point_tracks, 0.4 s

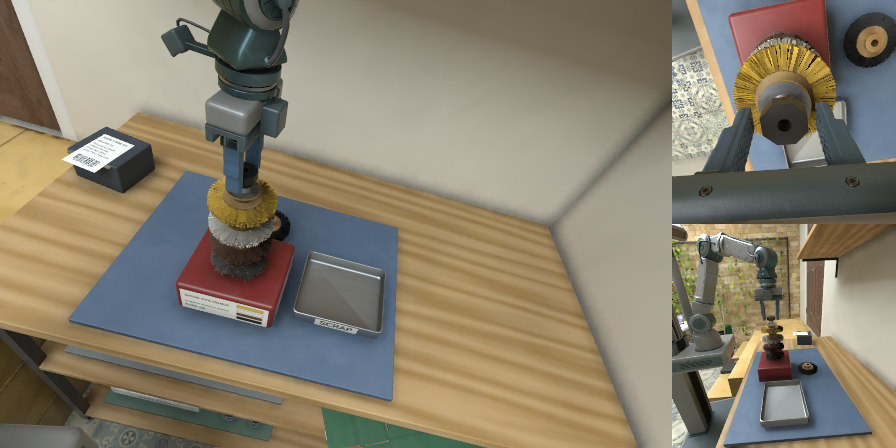R -126 -72 477, -22 68 70, 24 -65 72, 49. Camera 605, 22 -68 -70
0: (246.8, 86.8, 0.394)
1: (231.5, 185.2, 0.452)
2: (253.3, 157.5, 0.502)

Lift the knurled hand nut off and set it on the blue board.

0: (247.1, 87.0, 0.394)
1: (237.7, 177.8, 0.465)
2: (248.6, 164.0, 0.490)
